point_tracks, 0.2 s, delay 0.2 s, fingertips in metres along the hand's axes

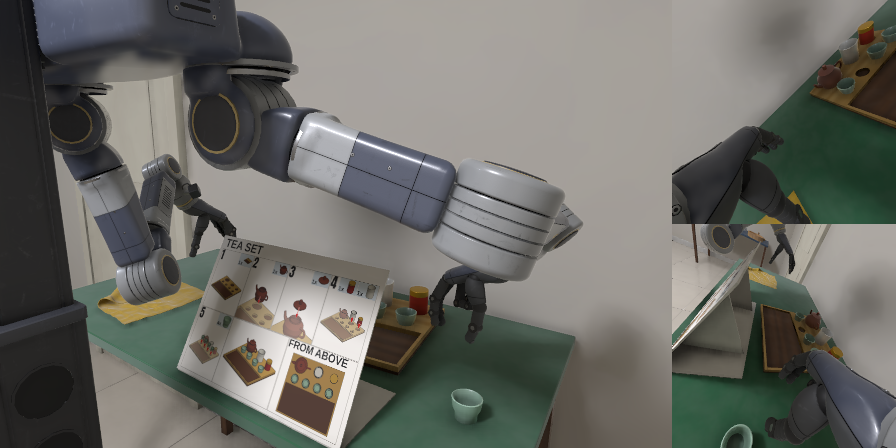R 203 175 747, -18 98 11, -52 -19 83, 56, tips 15 11 124, 24 82 125, 7 82 125, -10 40 66, -21 39 60. L -318 63 1136, 0 98 22, -71 15 -69, 96, tips 15 12 123, 21 -106 124, 4 -106 125, -13 -107 122, -28 -104 102. Base. Camera 470, 0 -98 -22
0: (468.2, 257.4, 0.734)
1: (470.3, 334.0, 0.716)
2: (437.1, 316.7, 0.779)
3 thumb: (0.015, 0.011, 0.124)
4 index: (0.024, 0.082, 0.125)
5 middle: (0.007, 0.082, 0.125)
6 ring: (-0.010, 0.040, 0.066)
7 little: (-0.021, 0.039, 0.060)
10: (210.4, 201.9, 1.110)
11: (192.4, 251.6, 1.096)
12: (232.6, 243.1, 1.176)
13 thumb: (0.015, 0.012, 0.123)
14 index: (0.021, -0.106, 0.124)
15 middle: (0.004, -0.106, 0.125)
16 ring: (-0.013, -0.107, 0.122)
17 little: (-0.028, -0.104, 0.102)
base: (0.000, 0.000, 0.000)

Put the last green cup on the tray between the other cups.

0: (490.1, 297.0, 0.684)
1: (488.1, 380.4, 0.664)
2: (454.6, 356.8, 0.731)
5 middle: (0.007, 0.083, 0.125)
7 little: (-0.021, 0.039, 0.059)
10: (210.4, 201.9, 1.110)
11: (192.4, 251.6, 1.097)
12: (232.6, 243.1, 1.176)
